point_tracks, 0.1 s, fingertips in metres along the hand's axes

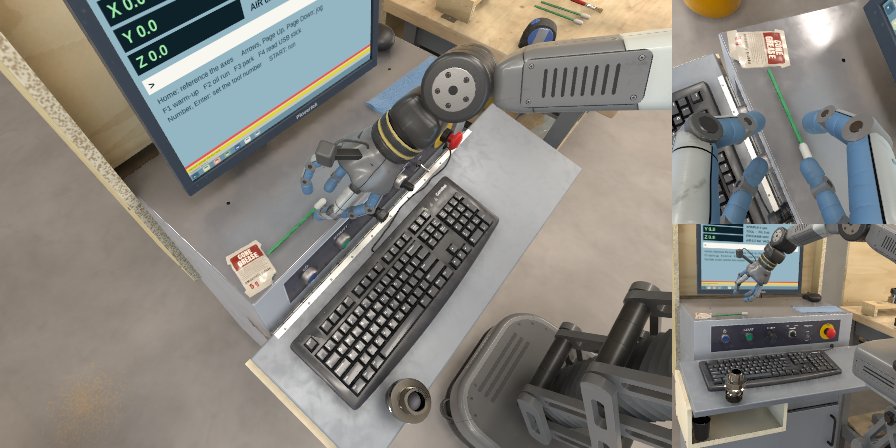R -13 -34 528, -59 46 66, 21 -71 68, 42, tips 0 -28 123, 27 0 123, 0 27 123, -27 0 123. Camera 1498, -1 -50 -86
0: (384.7, 146.7, 0.448)
1: (320.1, 213.7, 0.507)
2: (330.2, 183.8, 0.549)
3 thumb: (0.000, -0.028, 0.123)
4 index: (0.027, 0.000, 0.123)
5 middle: (0.000, 0.027, 0.123)
6 ring: (-0.027, 0.000, 0.123)

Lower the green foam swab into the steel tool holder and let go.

0: (369.2, 154.7, 0.470)
1: (300.1, 209.7, 0.526)
2: (319.6, 187.8, 0.571)
4 index: (0.028, 0.000, 0.123)
5 middle: (0.000, 0.028, 0.123)
6 ring: (-0.028, 0.000, 0.123)
